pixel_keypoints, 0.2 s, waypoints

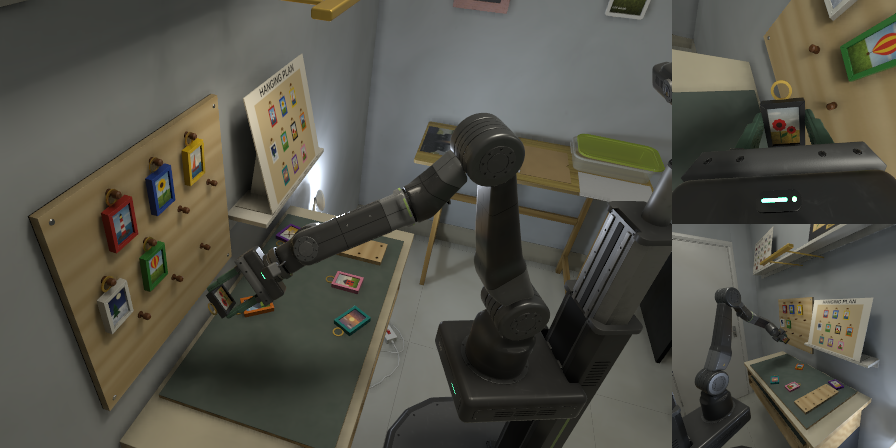R -234 156 1000, -84 53 11, -54 -83 -12, 57. Base. Camera 953, 6 -81 -59

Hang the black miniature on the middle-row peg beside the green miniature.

R439558498393613489381567506 B500500500
